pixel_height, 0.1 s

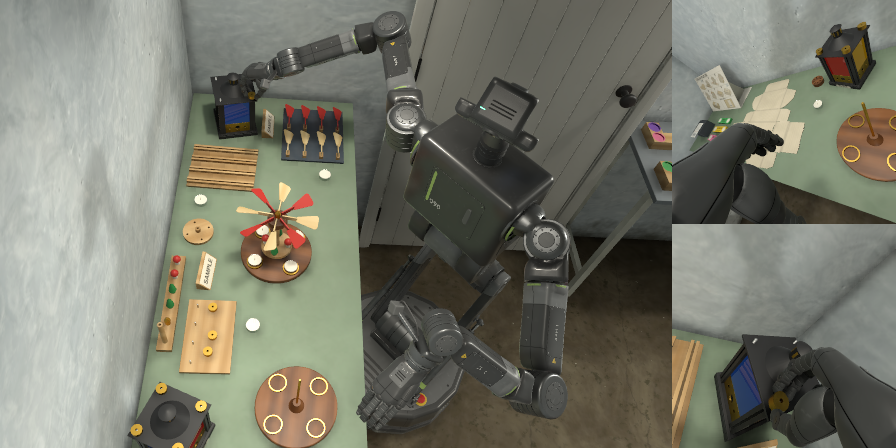R -132 1345 1436, -10 99 5, -86 -11 50, 16, tips 14 32 123, 25 63 125, 6 62 124, -10 40 61, -21 40 55. L 223 1234 434, 0 100 0, 74 0 67, 96, tips 15 12 123, 21 -106 124, 4 -106 125, -13 -107 122, -28 -104 102. Base. Camera 1521, 8 81 57, 99 -10 0

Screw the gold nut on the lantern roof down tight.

R251093177501550500485t503518494i498490497m500494497r500500498l500500498 L381394287 B500500500
